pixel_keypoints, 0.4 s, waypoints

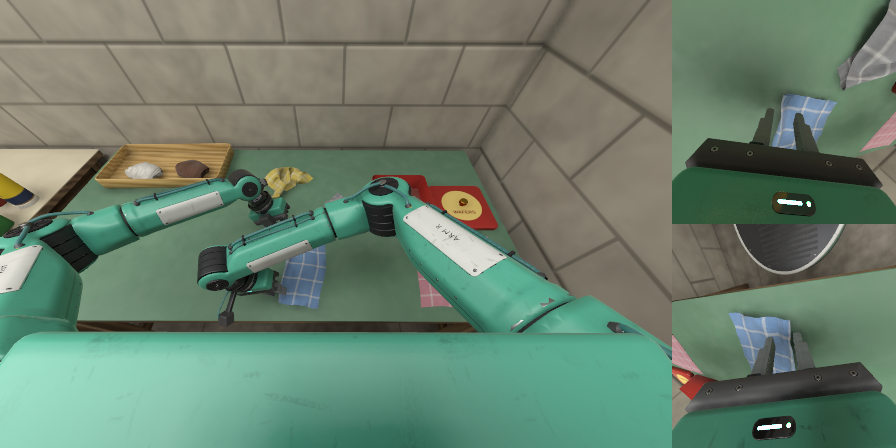R -166 189 629, 38 47 79, -93 21 31, 28. L -165 21 746, 38 60 70, 93 -22 -31, 30. Base. Head 0 54. Camera 661, 0 -58 -81

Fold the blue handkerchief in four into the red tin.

R408577477446594482428598484 L426468482454502488440506486 B500499500
